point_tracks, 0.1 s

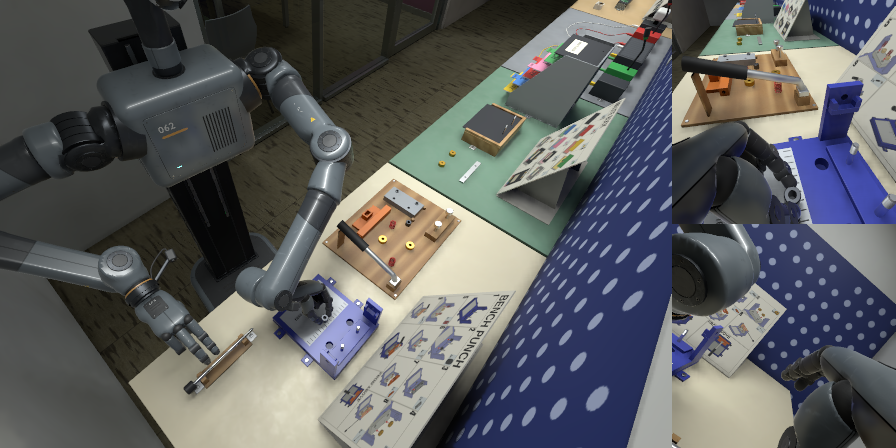R -293 249 716, 34 79 52, 66 19 -72, 96, tips 17 -13 122, 29 106 123, 6 107 125, -13 40 67. L -34 235 865, 34 82 45, -56 56 -61, 3, tips 15 -32 123, 25 -60 125, 6 -44 71, -13 -41 63. Base. Camera 874, 4 -59 -80
0: (163.4, 302.6, 0.654)
1: (187.8, 328.7, 0.758)
2: (208.0, 352.8, 0.674)
3: (0.017, -0.013, 0.122)
4: (0.029, 0.106, 0.123)
5: (0.006, 0.107, 0.125)
6: (-0.013, 0.040, 0.067)
10: (303.8, 279.4, 0.811)
11: (319.1, 317.6, 0.858)
12: (324.3, 311.0, 0.872)
13: (0.015, -0.032, 0.123)
14: (0.025, -0.060, 0.125)
15: (0.006, -0.044, 0.071)
16: (-0.013, -0.041, 0.063)
base: (0.000, 0.000, 0.000)

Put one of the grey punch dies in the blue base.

0: (163.3, 302.6, 0.654)
1: (187.8, 328.7, 0.758)
2: (207.9, 352.7, 0.674)
4: (0.029, 0.106, 0.124)
10: (305.1, 286.8, 0.785)
11: (321.2, 325.3, 0.833)
12: (325.8, 319.4, 0.845)
13: (0.018, -0.037, 0.122)
14: (0.025, -0.056, 0.124)
15: (0.006, -0.044, 0.068)
16: (-0.013, -0.041, 0.060)
